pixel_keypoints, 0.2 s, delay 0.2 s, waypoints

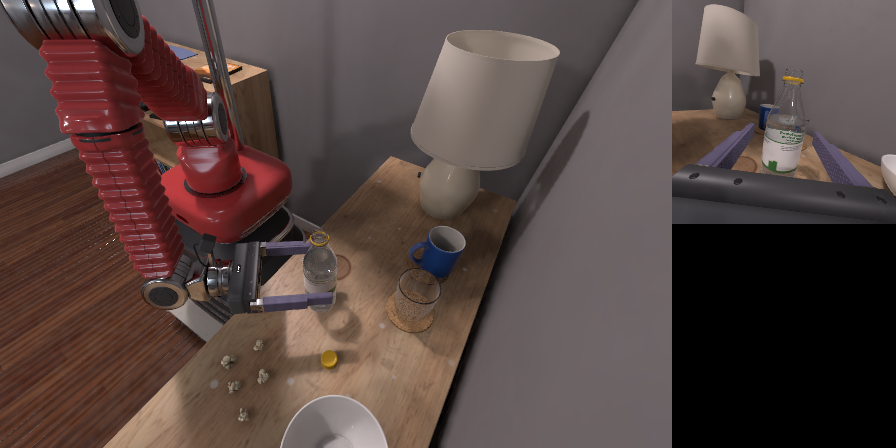R -26 91 574, 99 -4 13, 12 71 -70, 107. Camera 577, 2 -70 -71

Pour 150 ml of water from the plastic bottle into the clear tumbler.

R433574503493534498500608509
